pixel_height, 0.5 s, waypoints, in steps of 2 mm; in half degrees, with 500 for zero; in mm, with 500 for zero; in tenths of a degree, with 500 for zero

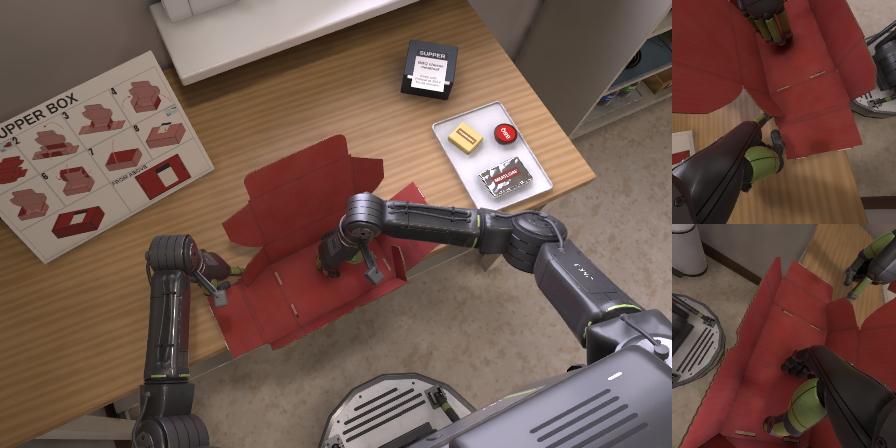R 42 1072 347, 39 92 9, -89 40 -21, 71, tips 15 3 125, 21 88 125, 4 91 125, -12 92 122, -28 92 108. L -256 1045 268, -35 86 -37, -58 -51 -64, 0, tips 31 -83 87, 27 -143 97, 5 -40 64, -10 -38 58, -17 -29 68. Base. Camera 1885, 1 92 38, 100 -1 0

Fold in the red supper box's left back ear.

R353266401501501496517t500500500i499525494m500508501r500500500l500501500 L238307428500475500500t500500500i501498496m500500500r500500500l499497494 B500500500
